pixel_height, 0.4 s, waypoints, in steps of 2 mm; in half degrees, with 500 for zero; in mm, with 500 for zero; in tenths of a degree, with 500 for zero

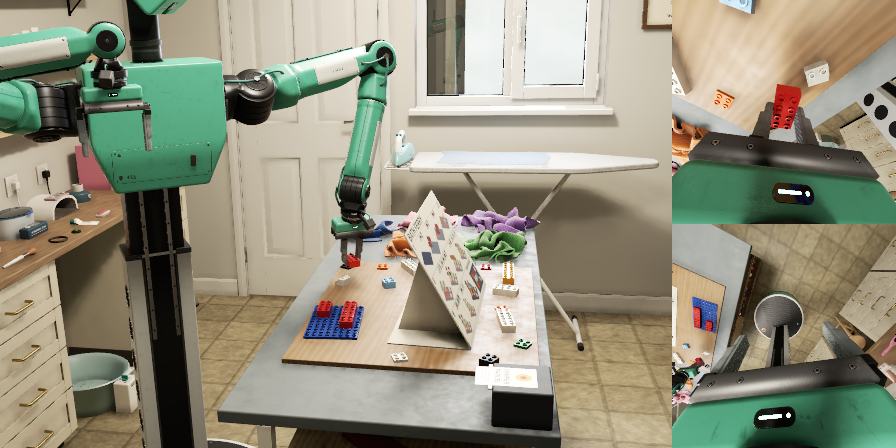R -443 256 1522, 0 100 0, -92 0 -39, 110. L 20 691 2102, -6 98 17, -95 -1 -32, 31. Base. Camera 1604, -1 27 96, 100 3 0

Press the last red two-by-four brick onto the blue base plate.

R116147674500500500500 L339263469499518500490 B500500500
